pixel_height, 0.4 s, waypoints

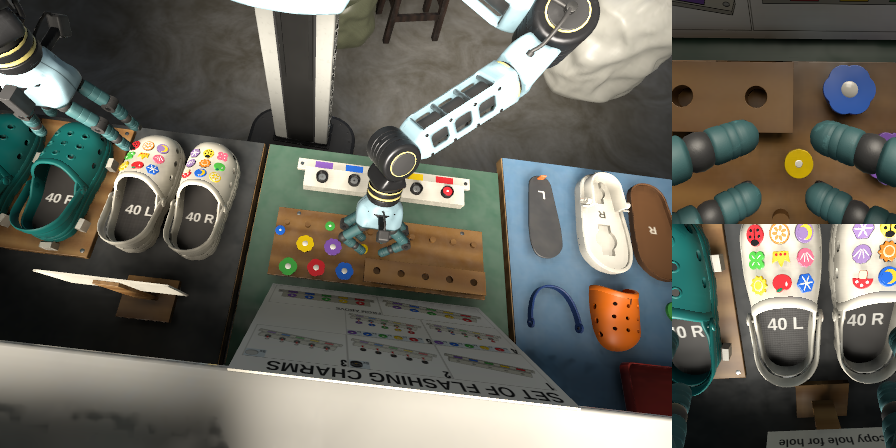R -353 470 328, 0 100 0, 99 0 -16, 112, tips 19 -66 131, 19 66 131, -19 66 131, -19 -66 131. L 112 665 195, -4 88 -47, -99 1 10, 23, tips 19 20 109, 19 -19 109, -19 -19 109, -19 19 109. Base. Camera 710, 6 93 35, 100 -6 0

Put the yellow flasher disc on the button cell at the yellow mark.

R085125240500500500500 L363255031497500500501t500500500i500500500m500499500r500500500 B500500500
